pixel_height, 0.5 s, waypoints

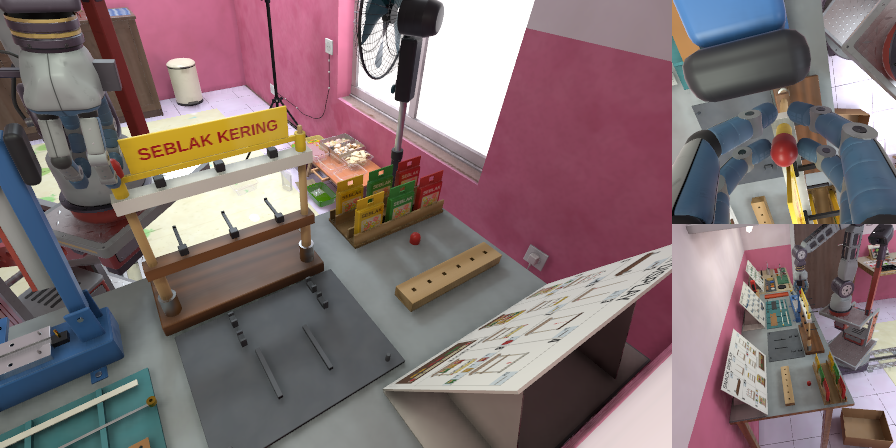R -303 250 403, -8 100 -3, -35 0 94, 7, tips 18 -12 146, 18 11 146, -18 19 146, -18 -19 146. Base. Camera 572, 1 64 77, 100 -1 0

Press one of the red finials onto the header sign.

R088154346497495504526t500488501i500514501m500504501r500495501 B500500500
